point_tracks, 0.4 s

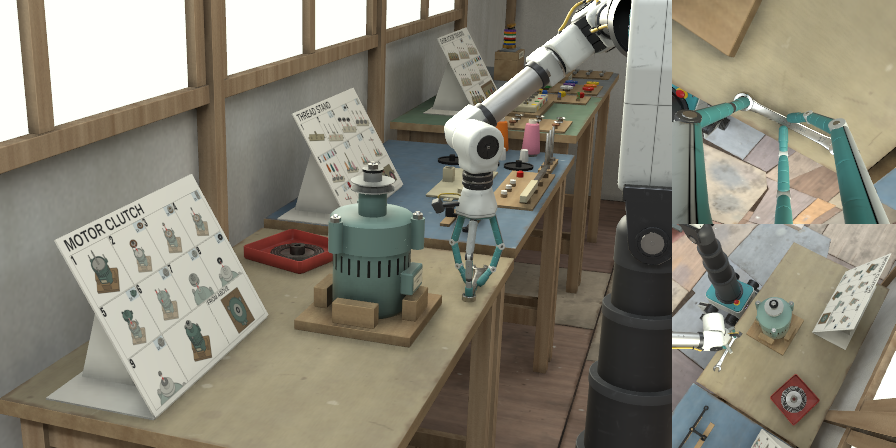R 281 115 1935, 2 94 35, 28 -34 90, 46, tips 0 -65 200, 11 5 200, -11 5 200. Base. Camera 696, 1 -96 -29
0: (474.9, 224.5, 1.893)
1: (470.4, 286.2, 1.905)
2: (475.4, 273.4, 1.965)
3: (0.000, -0.065, 0.200)
4: (0.011, 0.005, 0.200)
5: (-0.011, 0.005, 0.200)
base: (0.000, 0.000, 0.000)

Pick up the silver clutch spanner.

0: (474.8, 203.8, 1.886)
1: (470.2, 264.8, 1.901)
2: (474.0, 256.2, 1.947)
4: (-0.004, 0.003, 0.195)
5: (0.004, 0.004, 0.195)
